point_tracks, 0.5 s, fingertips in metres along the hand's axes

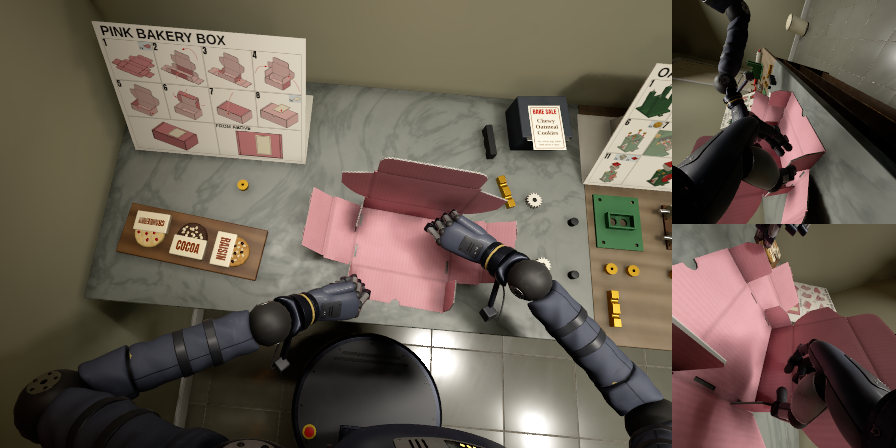R 242 8 913, -1 -37 93, -94 -33 -14, 12, tips 17 28 106, 18 66 107, 6 44 74, -10 40 66, -21 39 60. L 21 132 861, 15 -32 93, -98 -16 11, 20, tips 15 -29 124, 23 -64 126, 6 -64 125, -10 -40 66, -22 -39 60. Base. Camera 947, 1 -26 -97
0: (460.4, 249.9, 0.801)
1: (451.2, 228.9, 0.915)
2: (438.2, 224.2, 0.910)
3 thumb: (0.017, 0.028, 0.106)
4 index: (0.018, 0.066, 0.107)
5 middle: (0.006, 0.044, 0.074)
6 ring: (-0.010, 0.040, 0.066)
7 little: (-0.021, 0.039, 0.060)
10: (336.2, 317.3, 0.749)
11: (335.5, 284.7, 0.863)
12: (354.4, 288.1, 0.859)
13 thumb: (0.015, -0.029, 0.124)
14 index: (0.023, -0.064, 0.126)
15 middle: (0.006, -0.064, 0.125)
16 ring: (-0.010, -0.040, 0.066)
17 little: (-0.022, -0.039, 0.060)
base: (0.000, 0.000, 0.000)

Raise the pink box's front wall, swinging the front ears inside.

0: (460.5, 249.1, 0.806)
1: (451.2, 228.6, 0.920)
2: (437.8, 223.8, 0.915)
3 thumb: (0.019, 0.027, 0.108)
4 index: (0.017, 0.066, 0.107)
7 little: (-0.022, 0.039, 0.060)
10: (339.7, 306.6, 0.777)
11: (338.3, 276.8, 0.892)
12: (356.8, 279.9, 0.887)
15 middle: (0.006, -0.064, 0.126)
17 little: (-0.021, -0.039, 0.060)
